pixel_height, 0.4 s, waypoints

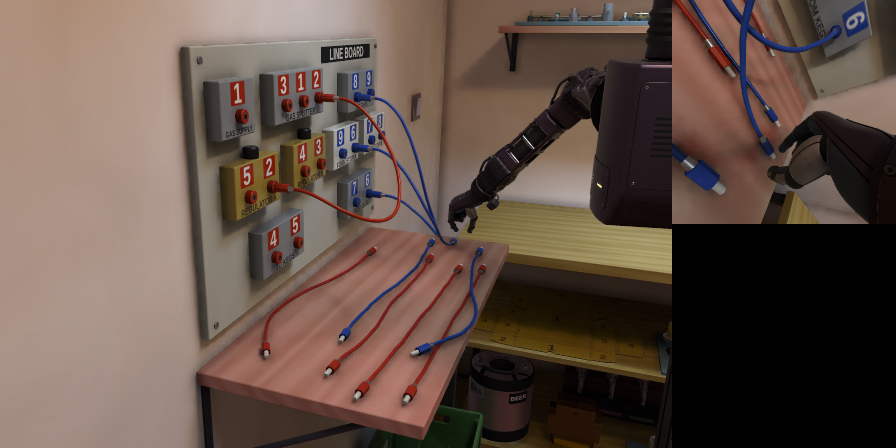R 328 499 1546, 16 94 31, -92 3 38, 12, tips 12 22 105, 13 56 105, 5 37 62, -8 33 56, -18 33 50. Base. Camera 547, 0 30 95, 100 0 0

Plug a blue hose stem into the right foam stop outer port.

R455230038511500499499t500500500i500500500m500500500r500500499l500500500 B500500500
